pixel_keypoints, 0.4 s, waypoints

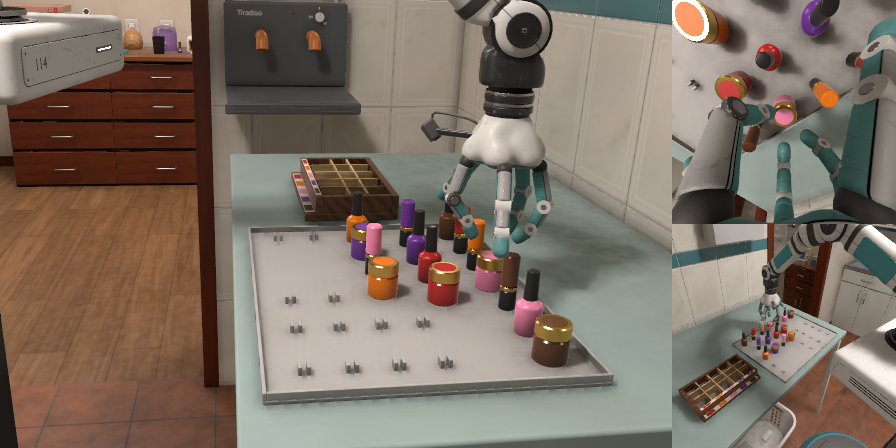R 207 5 934, -3 95 32, 99 -2 15, 43, tips 0 -30 146, 112 -37 130, 17 24 147, -17 24 146, -113 -37 129. Base. Camera 394, 3 -94 -33

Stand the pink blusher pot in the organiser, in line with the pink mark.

R664413513629546512678544513t500498500i499501500m502503500r498502500l500500500 B500500500
